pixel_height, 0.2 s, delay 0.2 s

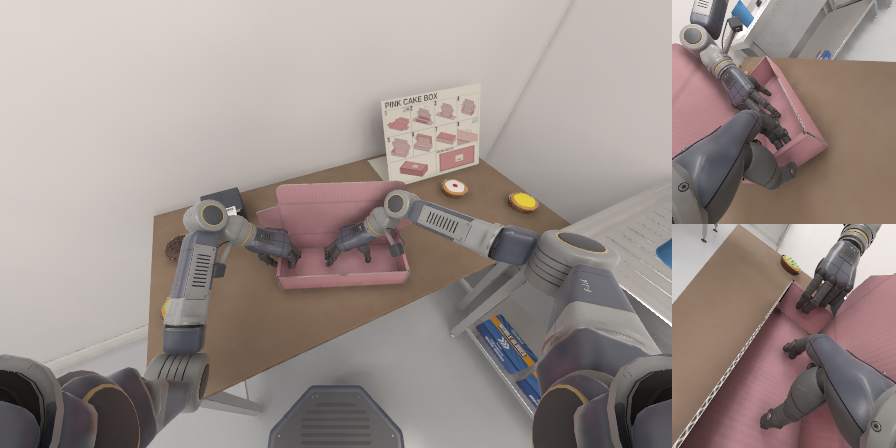R 36 614 378, -4 100 -2, -100 -4 -5, 96, tips 15 -10 123, 24 105 124, 6 100 126, -10 40 66, -21 39 60. L -144 581 348, 5 99 11, -100 5 -5, 25, tips 15 -26 123, 24 -67 125, 6 -66 124, -10 -40 64, -22 -40 57. Base. Head 0 50. Camera 630, 0 77 64, 100 0 0

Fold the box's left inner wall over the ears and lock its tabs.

R349263000498500495487t500502500i500501500m500495503r500500500l501500499 L282262046500500500494t500496500i500505500m500505500r500500501l500500500 B500500500 E501500
